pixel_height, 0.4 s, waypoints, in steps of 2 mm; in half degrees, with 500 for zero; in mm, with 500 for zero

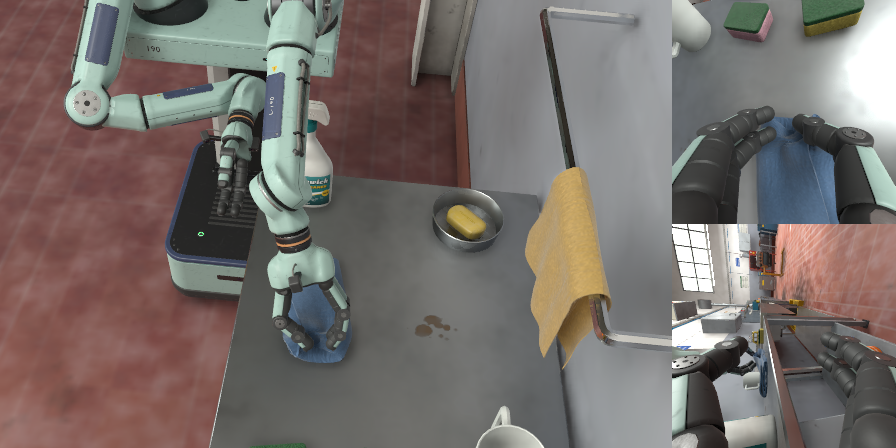R -179 1157 1045, -9 20 -98, 1 98 20, 95, tips 0 -60 177, 15 58 178, -15 58 178. L 25 1091 654, 26 84 -49, -97 23 -11, 21, tips 0 23 177, 15 -21 178, -15 -22 178. Camera 2033, 4 77 64, 100 -5 0

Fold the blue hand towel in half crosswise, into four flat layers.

R226193438500500500501t500500500i500500500m500500500 L313342461500500500501t500501500i500500500m500500500
